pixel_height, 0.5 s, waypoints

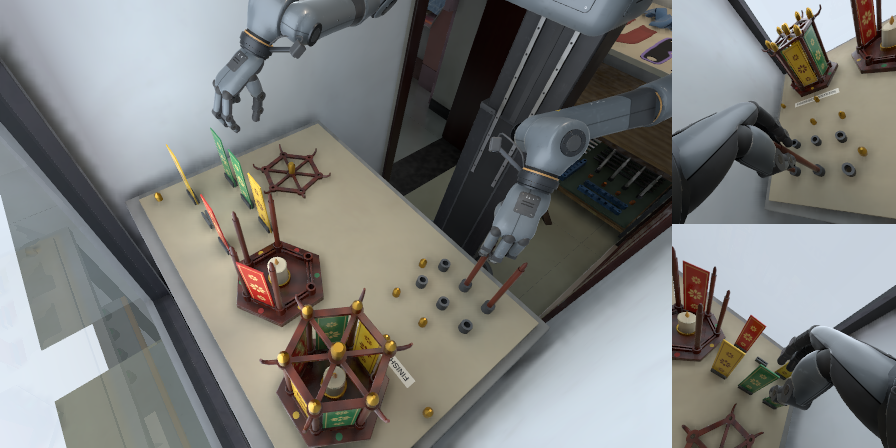R -178 482 644, 1 100 0, -80 1 -60, 34, tips 17 22 124, 26 72 125, 6 72 124, -13 41 67. L 321 572 389, -1 100 -2, 46 2 89, 10, tips 17 -33 124, 25 -60 125, 6 -60 125, -13 -40 67. Base. Camera 748, 3 79 61, 100 -4 0

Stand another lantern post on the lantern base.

R244118266500500500501t500500499i500500500m500500500r500500500 L489246176500500500490t501486496i500510499m500507499r500500498 B500500500
